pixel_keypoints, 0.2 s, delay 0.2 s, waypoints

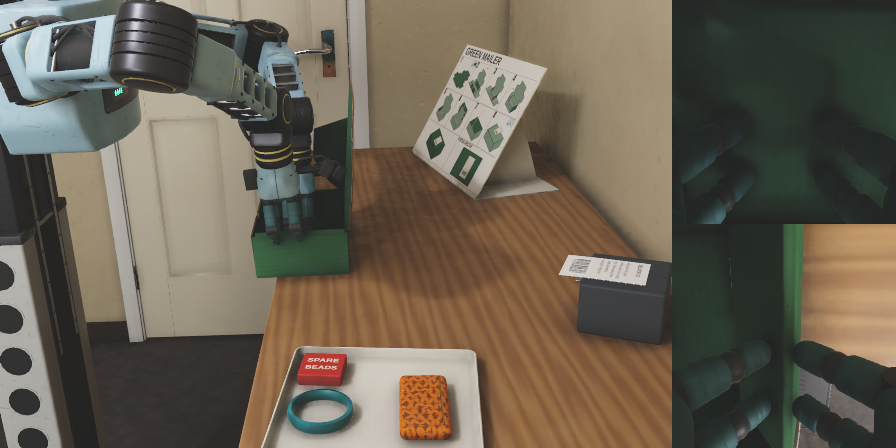R -80 17 1299, 12 87 49, 3 49 -87, 11, tips 18 -15 127, 19 13 126, -19 13 126, -19 -16 128. L -67 16 1471, 5 94 34, 2 34 -94, 40, tips 19 29 131, 19 -28 131, -19 -27 131, -19 28 131. Base. Camera 534, -5 -94 -34

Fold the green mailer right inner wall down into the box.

R447417474452502484452521481t500498501i500501501m500499500r500500500 L460427503463528502464509506t501501501i500500500m500497501r500497501 B500500500
